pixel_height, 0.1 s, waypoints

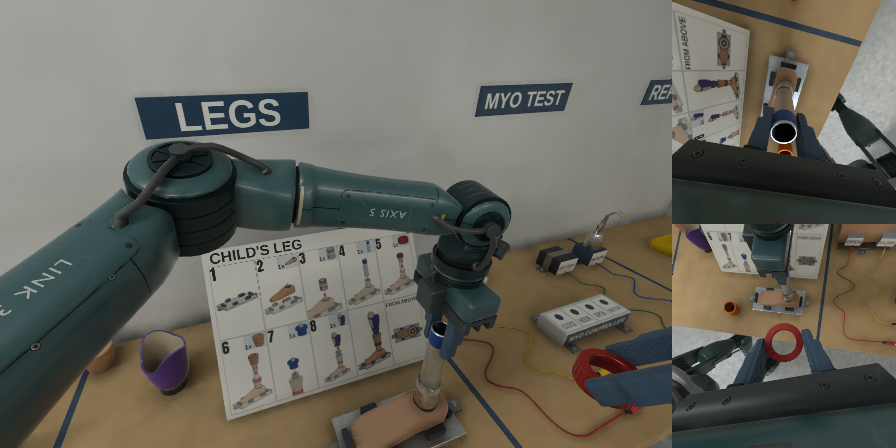R 248 245 183, -34 85 41, 78 1 63, 47. L 152 366 326, -2 100 2, 33 2 -94, 29. Base. Camera 571, 0 47 88, 100 0 0

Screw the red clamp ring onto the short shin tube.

R616371325500498500491 L438340201500500500471 B501500500
